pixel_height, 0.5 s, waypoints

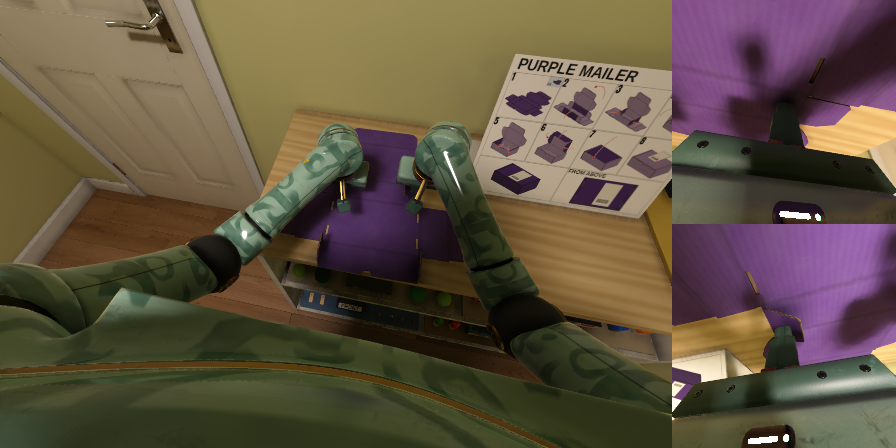R 192 525 385, 7 94 33, -98 0 21, 0. L 21 553 416, 7 94 34, -98 0 19, 0. Base. Camera 571, 0 88 48, 100 0 0

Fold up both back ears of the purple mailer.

R408193019500500500500 L338182022499500500500 B500500500
